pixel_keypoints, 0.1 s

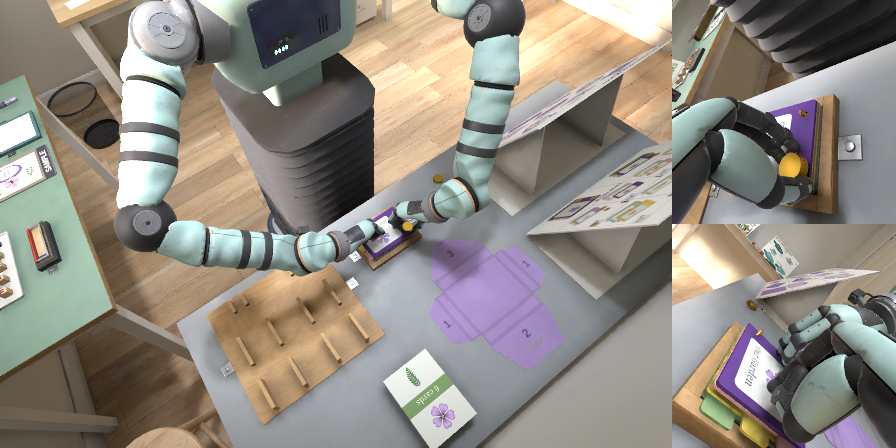R 87 33 883, 45 25 86, 75 -64 -20, 0, tips 18 37 68, 14 43 105, 5 37 63. L 167 4 886, 10 49 87, 96 19 -22, 22, tips 13 -21 105, 21 -55 105, 5 -55 105. Base. Camera 819, -9 -50 -86

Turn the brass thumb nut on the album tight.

R515500503533523503540515503t500501500i500503500m500500500 L575458500581498505559504495t500506500i500492500m500492500 B500500500
